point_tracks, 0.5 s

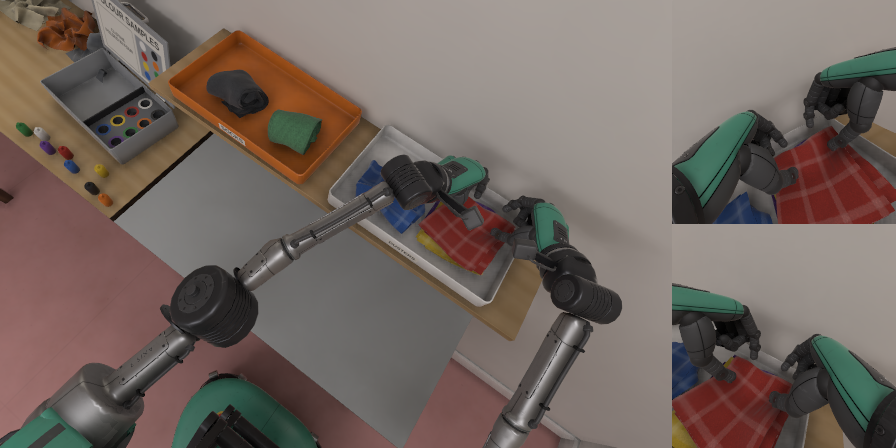R 312 -7 671, -29 -4 96, 48 -87 11, 20, tips 15 22 125, 15 72 125, 6 43 74, -10 40 66, -22 40 58. L 254 -41 685, 36 44 82, -70 71 -8, 19, tips 15 -23 124, 15 -71 125, 7 -43 72, -10 -40 65, -22 -39 58. Base. Camera 978, 11 -39 -91
0: (559.2, 221.8, 0.556)
1: (497.4, 228.7, 0.669)
2: (506.7, 209.9, 0.673)
3: (0.015, 0.022, 0.125)
4: (0.015, 0.072, 0.125)
5: (0.006, 0.043, 0.074)
6: (-0.010, 0.040, 0.066)
7: (-0.022, 0.040, 0.058)
10: (464.3, 165.3, 0.587)
11: (461.3, 208.7, 0.684)
12: (475.2, 194.1, 0.687)
13: (0.015, -0.023, 0.124)
14: (0.015, -0.071, 0.125)
15: (0.007, -0.043, 0.072)
16: (-0.010, -0.040, 0.065)
17: (-0.022, -0.039, 0.058)
base: (0.000, 0.000, 0.000)

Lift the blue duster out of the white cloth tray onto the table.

0: (571.3, 216.3, 0.525)
1: (506.3, 219.8, 0.640)
2: (516.4, 200.5, 0.641)
3: (0.015, 0.024, 0.124)
4: (0.015, 0.071, 0.125)
5: (0.006, 0.044, 0.074)
6: (-0.010, 0.041, 0.066)
7: (-0.022, 0.039, 0.060)
10: (468.6, 155.6, 0.557)
11: (467.9, 198.8, 0.657)
12: (482.6, 183.1, 0.657)
13: (0.014, -0.022, 0.124)
14: (0.014, -0.071, 0.126)
15: (0.007, -0.043, 0.074)
16: (-0.010, -0.040, 0.066)
17: (-0.022, -0.039, 0.060)
